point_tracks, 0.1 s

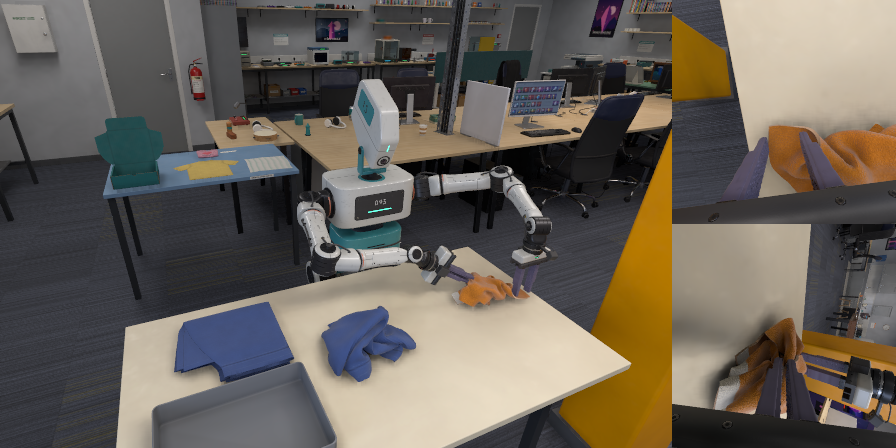R 472 194 1403, 86 36 36, 48 -81 -33, 7. L 663 236 1409, -1 89 45, -92 17 -35, 47. Base. Camera 1635, 1 -89 -46
0: (441.7, 266.5, 1.360)
1: (465.2, 280.3, 1.407)
2: (469.7, 274.4, 1.398)
10: (528.1, 260.6, 1.355)
11: (513.2, 291.2, 1.398)
12: (527.4, 286.9, 1.421)
base: (0.000, 0.000, 0.000)

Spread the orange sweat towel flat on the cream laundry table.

0: (441.7, 266.4, 1.360)
1: (465.2, 280.3, 1.407)
2: (469.7, 274.4, 1.398)
10: (527.8, 261.8, 1.357)
11: (512.9, 292.3, 1.400)
12: (527.1, 288.0, 1.423)
